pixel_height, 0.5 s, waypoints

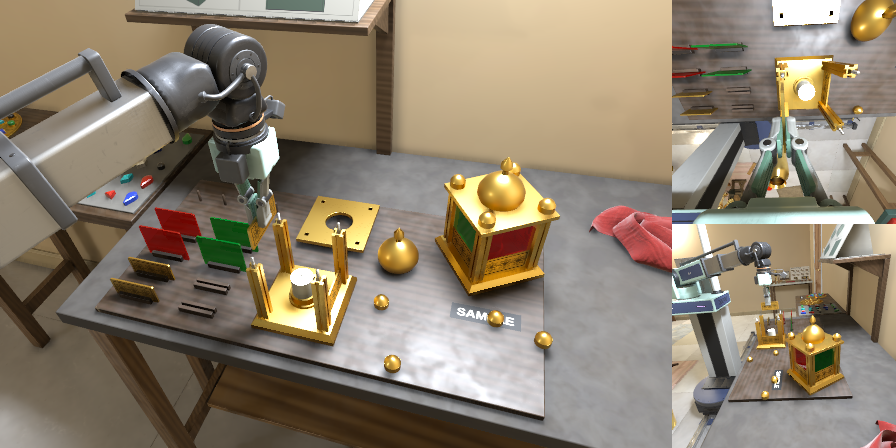R -137 449 523, 0 100 0, 96 0 -30, 2. Camera 659, -4 67 74, 100 6 0

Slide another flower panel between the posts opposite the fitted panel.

R267255125500499500498
